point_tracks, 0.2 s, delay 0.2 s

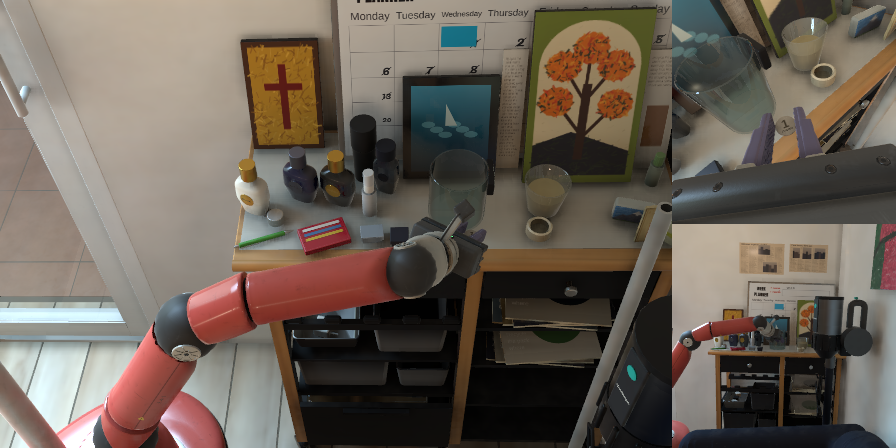R 222 14 1324, 52 -23 82, 82 41 -41, 24. Camera 1969, -6 -63 -77
0: (439.2, 250.2, 1.225)
1: (458.0, 225.8, 1.333)
2: (481.4, 236.8, 1.315)

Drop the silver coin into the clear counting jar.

0: (422.2, 199.5, 1.212)
1: (450.7, 175.4, 1.311)
2: (471.2, 186.4, 1.293)
